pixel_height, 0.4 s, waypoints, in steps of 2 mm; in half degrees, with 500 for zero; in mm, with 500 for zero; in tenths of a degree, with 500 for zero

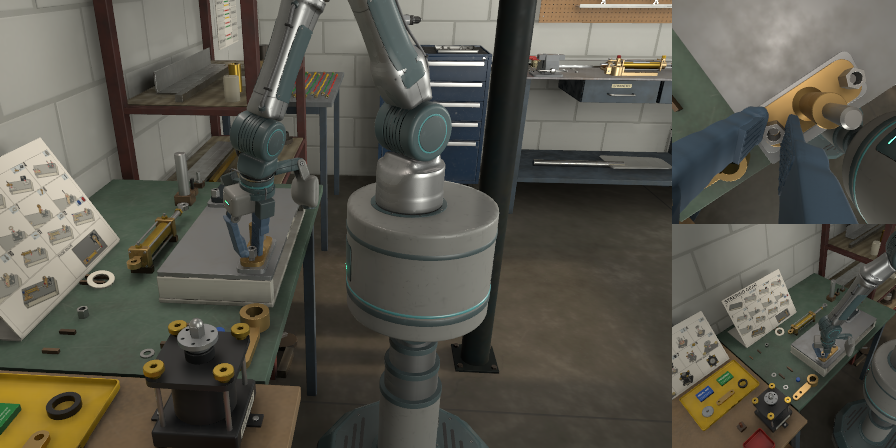R -165 507 1013, -11 98 17, 81 -1 58, 18. Base. Camera 1441, 0 41 91, 100 0 0

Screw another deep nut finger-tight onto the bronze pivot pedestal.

R253248465501516500482
